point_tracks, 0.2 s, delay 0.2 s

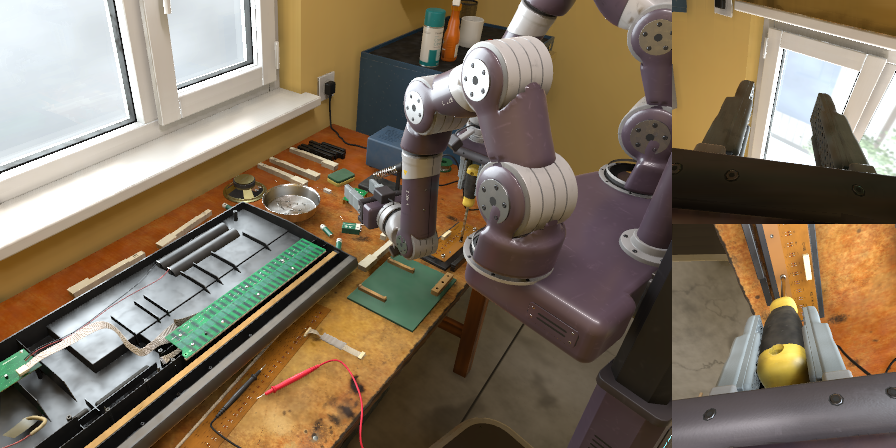R 305 -86 1227, -3 82 57, -74 -40 54, 33. L 56 -76 1200, -44 -48 76, -90 23 -37, 50. Base. Camera 1553, 4 -82 -57
0: (480.4, 136.2, 1.159)
1: (481.0, 189.2, 1.213)
2: (460.5, 180.6, 1.241)
10: (388.2, 214.1, 1.109)
11: (346.1, 191.9, 1.187)
12: (374.3, 185.4, 1.214)
base: (0.000, 0.000, 0.000)

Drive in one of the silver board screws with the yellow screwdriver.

0: (481.4, 133.7, 1.156)
1: (476.0, 183.3, 1.223)
2: (466.9, 182.2, 1.225)
10: (387.9, 213.9, 1.111)
11: (345.8, 191.8, 1.189)
12: (374.0, 185.3, 1.215)
